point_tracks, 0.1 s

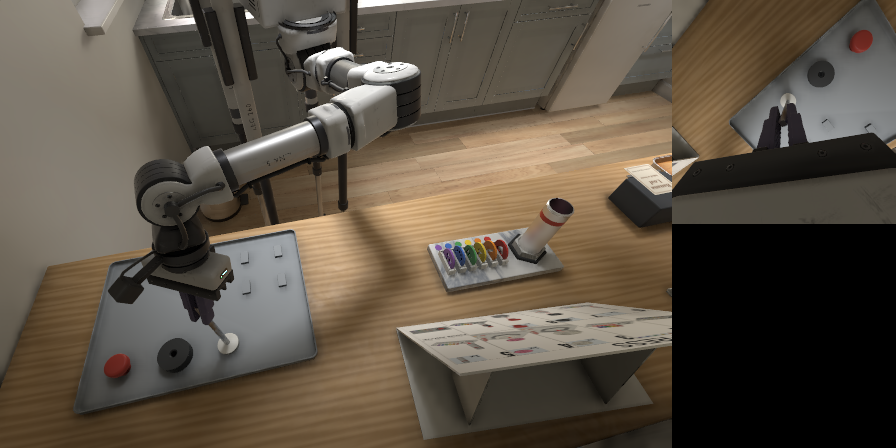R -216 144 511, -6 82 58, -97 -19 17, 11. Base. Camera 1533, -1 -62 -78
0: (184.7, 256.6, 0.442)
1: (209.2, 315.2, 0.509)
2: (192.1, 310.7, 0.514)
base: (0.000, 0.000, 0.000)

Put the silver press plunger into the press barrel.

0: (184.7, 256.5, 0.442)
1: (208.4, 315.0, 0.509)
2: (193.0, 310.9, 0.514)
